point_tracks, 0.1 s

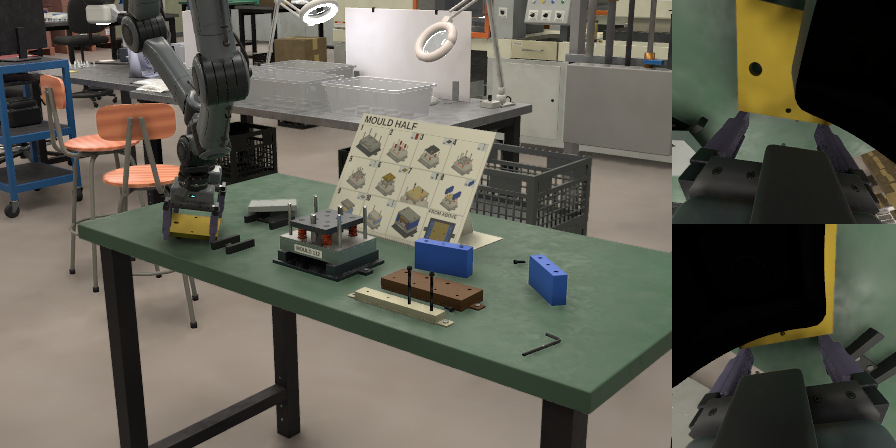R -337 27 2026, -13 92 37, 99 11 8, 94. L -337 -28 2146, -14 88 45, -99 -11 -8, 94. Base. Camera 622, -2 -96 -29
0: (192.2, 185.9, 1.981)
1: (163.8, 231.9, 2.021)
2: (213.3, 237.2, 2.030)
10: (200.3, 167.0, 2.091)
11: (173.5, 209.1, 2.141)
12: (220.3, 214.4, 2.150)
base: (0.000, 0.000, 0.000)

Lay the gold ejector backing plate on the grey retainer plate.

0: (193.6, 183.4, 1.994)
1: (165.5, 228.2, 2.038)
2: (214.7, 233.6, 2.047)
10: (198.8, 169.5, 2.080)
11: (171.8, 212.5, 2.126)
12: (218.9, 217.8, 2.135)
